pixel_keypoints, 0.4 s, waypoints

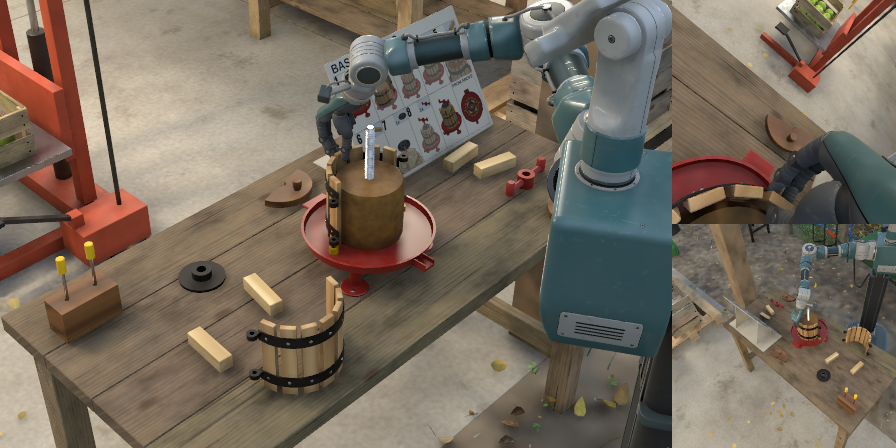R 10 -137 1954, 17 87 46, -69 -22 69, 6, tips 16 37 124, 24 58 125, 7 58 125, -10 43 56, -22 42 51. Base. Camera 1258, 0 -80 -59

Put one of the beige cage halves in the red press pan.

R493308500510396499498392501t500496500i500504500m500504500r500500499l501499501 B500500500
